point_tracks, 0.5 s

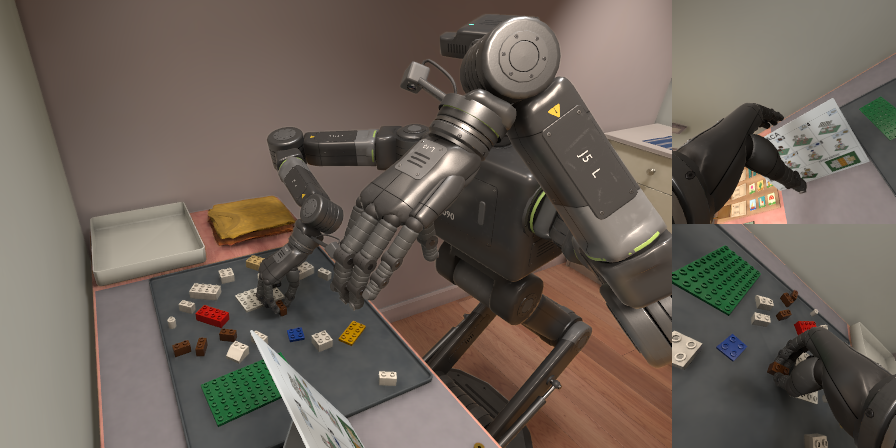R -123 176 975, -3 87 48, -90 19 -39, 10, tips 15 34 124, 24 58 126, 6 60 125, -10 40 63, -21 39 57. L 55 44 460, -3 87 48, 84 -24 48, 96, tips 15 12 123, 21 -106 124, 4 -106 125, -13 -107 122, -28 -104 102. Base. Camera 656, 2 -88 -48
0: (277.5, 257.4, 0.917)
1: (285.9, 301.1, 0.981)
2: (272.9, 304.7, 0.970)
3: (0.015, 0.034, 0.124)
4: (0.024, 0.058, 0.126)
5: (0.006, 0.060, 0.125)
6: (-0.010, 0.040, 0.063)
7: (-0.021, 0.039, 0.057)
10: (399.0, 156.5, 0.402)
11: (429.2, 250.6, 0.488)
12: (341.3, 282.8, 0.432)
13: (0.015, 0.012, 0.123)
14: (0.021, -0.106, 0.124)
15: (0.004, -0.106, 0.125)
16: (-0.013, -0.107, 0.122)
17: (-0.028, -0.104, 0.102)
base: (0.000, 0.000, 0.000)

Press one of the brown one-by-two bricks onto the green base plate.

0: (273.5, 252.8, 0.880)
1: (279.8, 298.4, 0.945)
2: (272.3, 302.4, 0.932)
3: (0.018, 0.057, 0.115)
4: (0.022, 0.045, 0.121)
5: (0.006, 0.049, 0.120)
6: (-0.010, 0.040, 0.058)
7: (-0.021, 0.040, 0.053)
10: (398.8, 156.4, 0.402)
11: (429.1, 250.5, 0.488)
12: (341.2, 282.7, 0.432)
